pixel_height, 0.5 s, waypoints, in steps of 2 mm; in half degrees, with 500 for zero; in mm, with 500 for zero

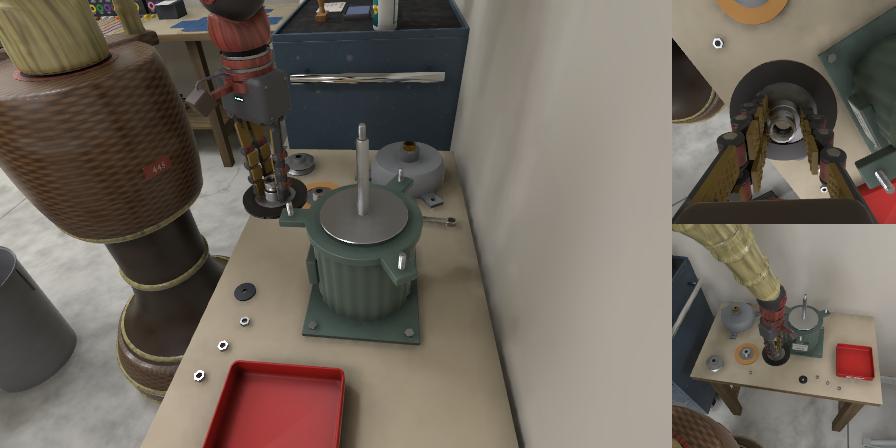R -122 331 483, 0 100 0, 79 0 -61, 29. Camera 1191, -4 66 75, 100 6 0

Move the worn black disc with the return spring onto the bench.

R275226378500500500494
